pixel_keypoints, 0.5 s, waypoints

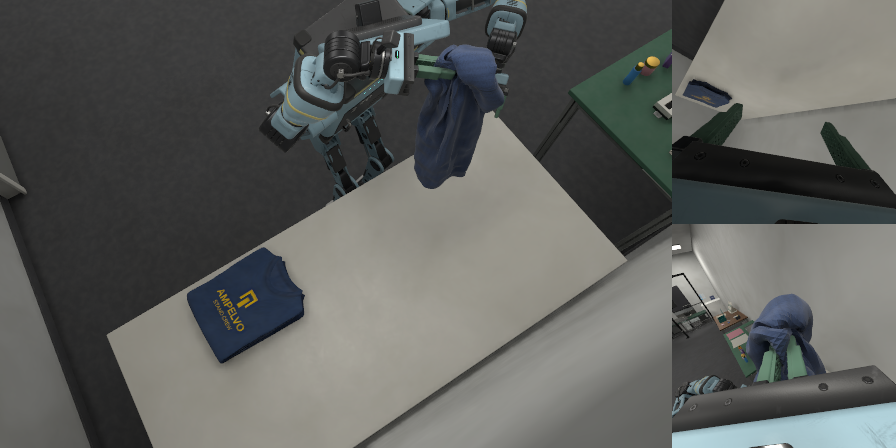R 217 -300 901, 99 9 10, -5 94 -35, 10. L 460 -370 1495, -19 88 44, 95 28 -15, 110. Base. Camera 1623, -5 -36 -93

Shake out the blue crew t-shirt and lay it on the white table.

R550264511609267510609282513 L653271500660335500620321499
